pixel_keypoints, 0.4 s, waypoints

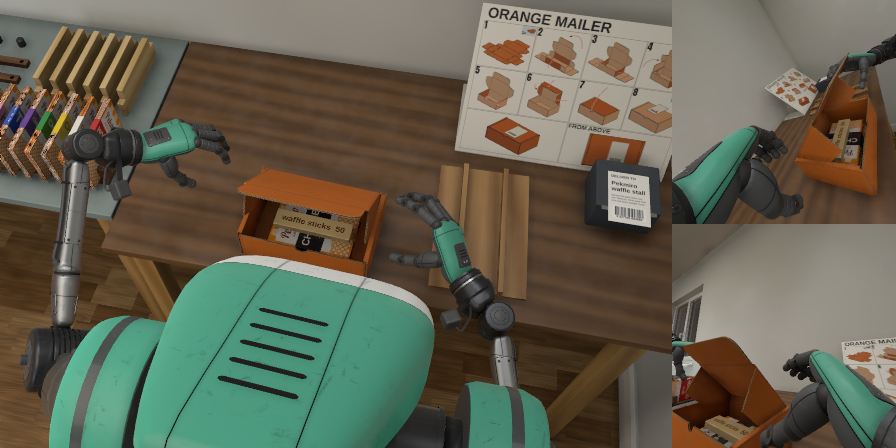R 110 10 1159, -75 -25 61, 11 -96 -25, 88, tips 15 -5 125, 21 98 125, 4 98 125, -13 99 122, -28 99 105. L -230 -98 1200, 40 38 83, -80 59 11, 61, tips 15 -9 125, 21 -84 125, 4 -85 125, -13 -85 121, -27 -83 111. Base. Camera 1890, -1 -52 -85

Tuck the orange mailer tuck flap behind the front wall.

R613527519544544504553459505t500500500i500499500m500499500r500500500l500500500 L368290434377374437409329457t500500499i500500500m500500500r500499500l499497499 B500500500
